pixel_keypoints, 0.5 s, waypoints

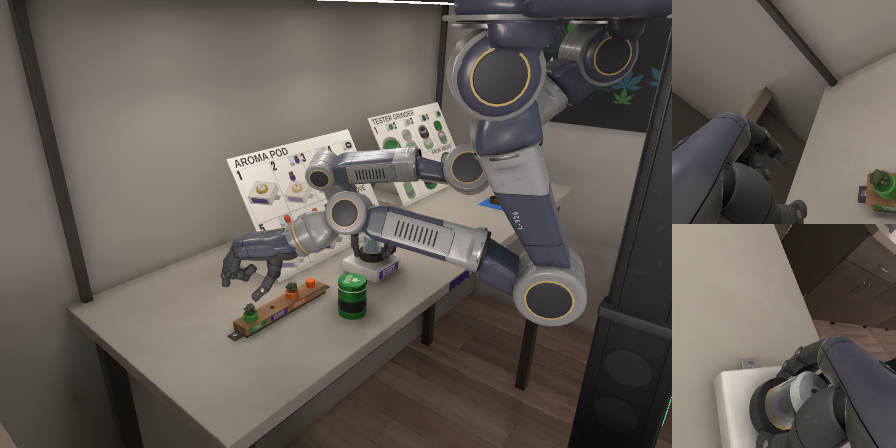R 86 62 1146, 1 92 39, 99 -7 13, 53, tips 16 12 125, 22 79 126, 4 80 125, -12 70 121, -27 74 109. L -160 108 832, -40 85 34, 91 42 1, 25, tips 15 -19 124, 15 -75 126, 6 -44 74, -10 -40 66, -21 -39 60. Base. Camera 550, -1 -92 -39

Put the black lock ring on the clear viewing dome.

R536467501517541499552536501t499495500i499510500m500509500r500517500l500516500 L430503500416599500395585500t500500500i500500500m499500499r500500499l500500500 B500500500
